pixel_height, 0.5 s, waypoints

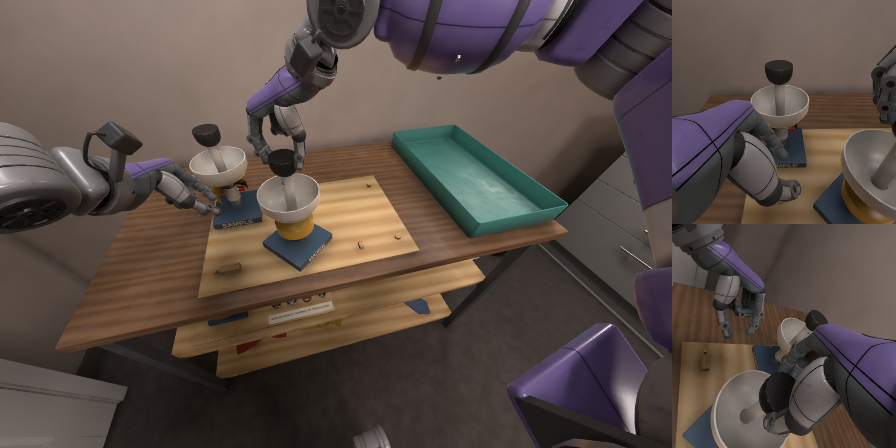R -92 203 342, 0 100 0, -91 0 42, 46, tips 15 16 125, 24 76 126, 6 77 126, -10 40 66. L -222 265 299, 46 85 26, 49 1 -87, 16, tips 15 -25 124, 15 -69 126, 7 -44 74, -10 -40 66. Base. Head -24 47. Camera 447, 0 73 68, 100 0 0

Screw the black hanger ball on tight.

R280157244500616500481t502525495i499487498m500487496r500500495 L210202182500500500501t500500500i500500500m500500499r500500500
